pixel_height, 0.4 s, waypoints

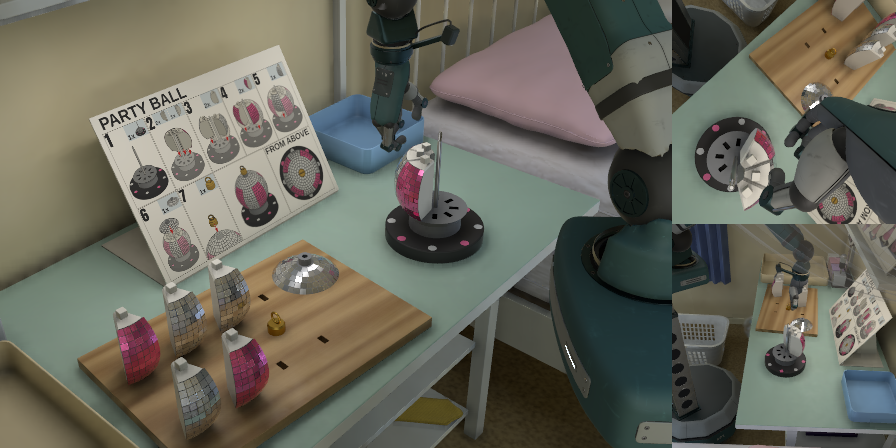R 114 607 1200, 41 80 44, -53 60 -61, 20, tips 16 22 106, 17 69 107, 6 44 75. Base. Camera 833, -1 55 84, 100 1 0

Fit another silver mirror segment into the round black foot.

R351159210495446499492t501504499i500496499m500500498 B500500500
